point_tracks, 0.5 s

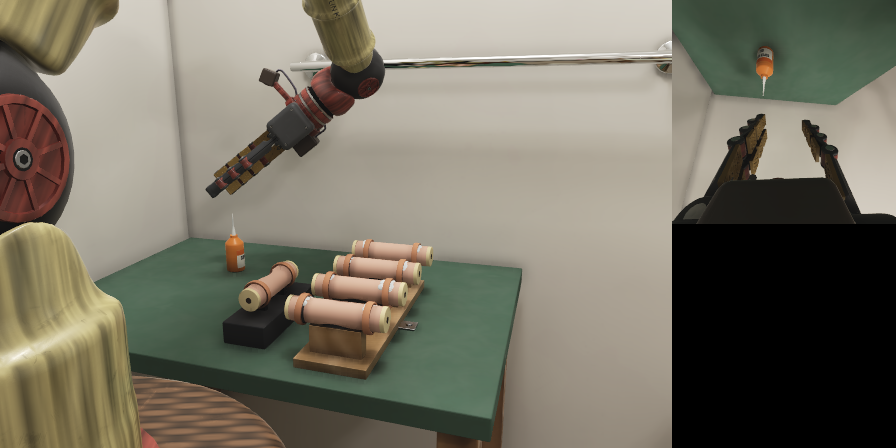R -181 -69 942, -77 58 25, -11 27 -96, 58. Camera 336, -2 -97 -26
0: (279.0, 135.0, 0.912)
1: (230.8, 176.0, 0.979)
2: (216.8, 185.6, 0.905)

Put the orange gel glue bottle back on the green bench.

0: (254.8, 121.3, 0.878)
1: (214.9, 172.0, 0.953)
2: (196.8, 183.1, 0.866)
